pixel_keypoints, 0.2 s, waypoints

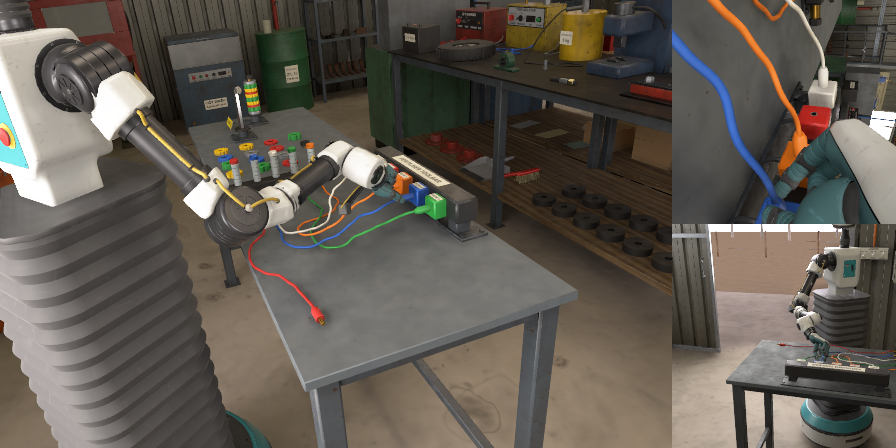R 158 -68 1312, 75 41 52, -38 -38 84, 1, tips 17 35 124, 16 58 125, 7 45 63, -11 43 56, -22 42 51. Base. Camera 1474, -9 -89 -44

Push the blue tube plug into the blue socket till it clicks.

R527425499564461497558456502t500496500i499504500m500500500r500500500l501500500 B500500500
